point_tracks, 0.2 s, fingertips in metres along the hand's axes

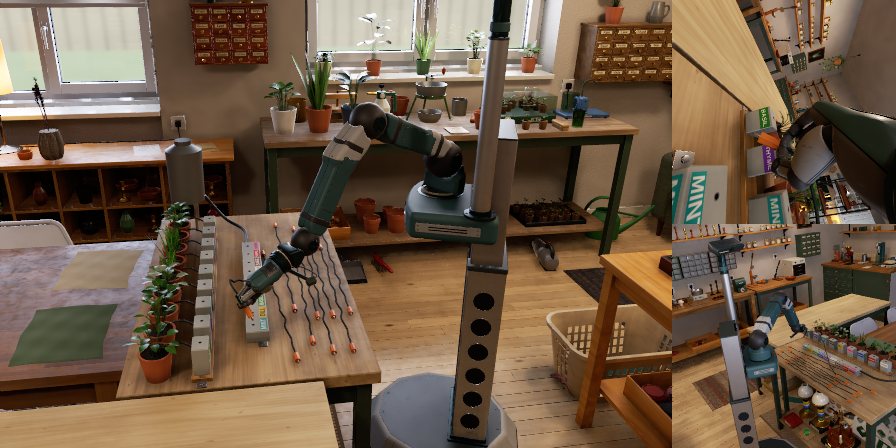R -240 211 1534, -61 75 25, -39 -1 -92, 0, tips 18 37 106, 19 52 108, 6 45 63. Base. Camera 909, 1 -92 -39
0: (267.7, 271.6, 1.504)
1: (242.2, 305.9, 1.544)
2: (238.0, 306.8, 1.525)
3 thumb: (0.018, 0.037, 0.106)
4 index: (0.019, 0.052, 0.108)
5 middle: (0.006, 0.045, 0.063)
base: (0.000, 0.000, 0.000)

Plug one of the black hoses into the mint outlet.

0: (275.5, 274.1, 1.516)
1: (242.9, 301.7, 1.554)
2: (239.9, 303.3, 1.535)
3 thumb: (0.020, 0.053, 0.096)
4 index: (0.022, 0.036, 0.097)
